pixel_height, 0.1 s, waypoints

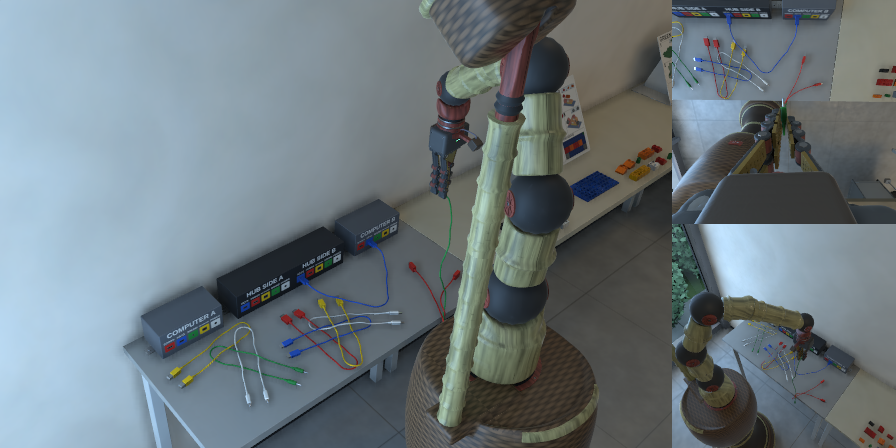R 291 1002 1471, 1 100 1, 72 -1 69, 9. Base. Camera 1423, 2 61 79, 100 -3 0

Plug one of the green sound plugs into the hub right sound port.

R441180438500500500492 B500500500
